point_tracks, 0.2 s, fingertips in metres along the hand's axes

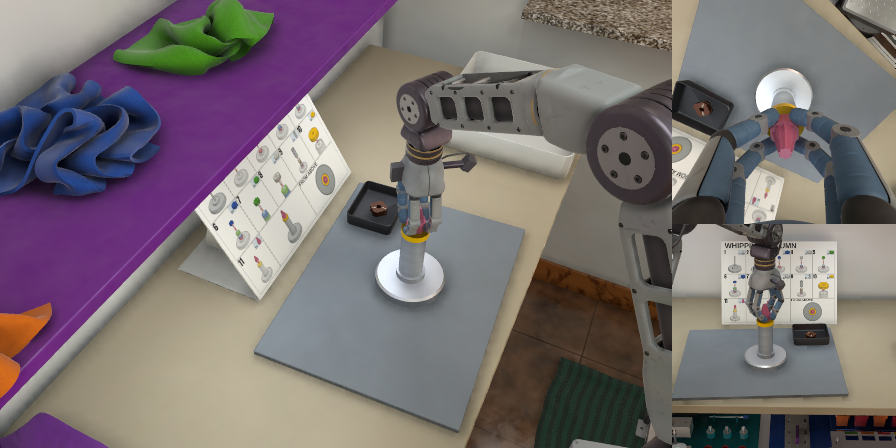R 143 -6 1145, 1 72 70, 16 69 -71, 10, tips 19 -12 146, 18 14 146, -18 14 146, -18 -13 146. Base. Camera 1821, -1 -71 -71
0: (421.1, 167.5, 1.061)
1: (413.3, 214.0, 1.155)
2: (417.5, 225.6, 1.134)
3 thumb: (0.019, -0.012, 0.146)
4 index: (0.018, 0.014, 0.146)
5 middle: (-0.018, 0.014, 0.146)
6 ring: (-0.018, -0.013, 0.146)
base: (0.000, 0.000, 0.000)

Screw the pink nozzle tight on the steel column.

0: (420.9, 167.6, 1.061)
1: (416.6, 215.9, 1.152)
2: (414.0, 223.3, 1.138)
3 thumb: (0.019, -0.001, 0.141)
4 index: (0.018, -0.001, 0.140)
5 middle: (-0.018, -0.002, 0.139)
6 ring: (-0.018, 0.001, 0.140)
